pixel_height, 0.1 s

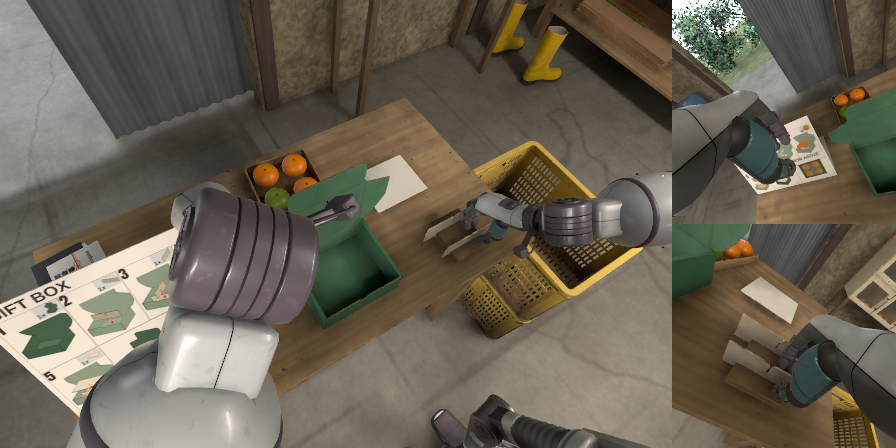R 398 857 470, -2 100 4, -51 -4 86, 26, tips 21 35 154, 30 81 155, 6 81 154. L -113 472 214, 0 100 0, 66 0 -75, 26, tips 21 -34 154, 30 -81 155, 6 -81 154. Base. Camera 910, 4 87 49, 100 -5 0

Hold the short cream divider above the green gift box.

R476229053500500500489t500507499i500495500m500495500 L232254438500500500499t500500500i500500500m500500500
